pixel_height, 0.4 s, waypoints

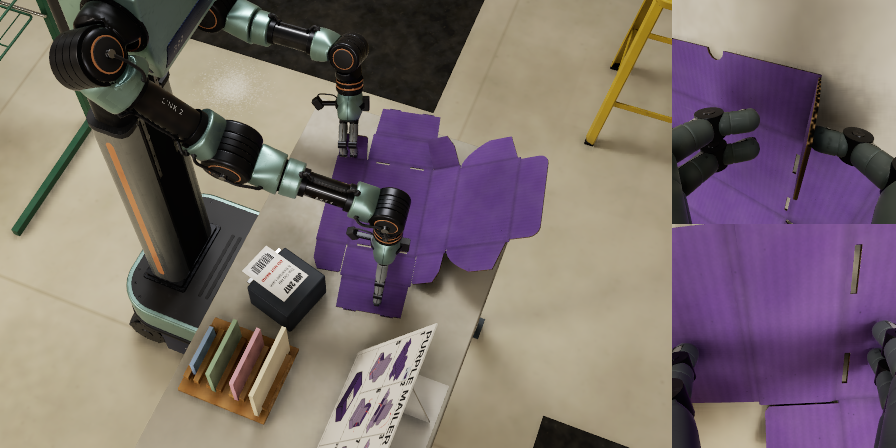R 48 1750 933, -3 100 2, 22 -1 98, 126, tips 0 -76 145, 12 74 146, -12 74 147. L -18 1723 1218, 0 90 -43, 12 42 90, 33, tips 0 26 130, 12 -24 131, -12 -25 131. Base. Camera 1767, -3 86 51, 100 3 0

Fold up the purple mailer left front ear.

R379271000501501504492t500517505i500499500m500475507 L351150044500500500499t500499500i500500500m500500500 B500500500
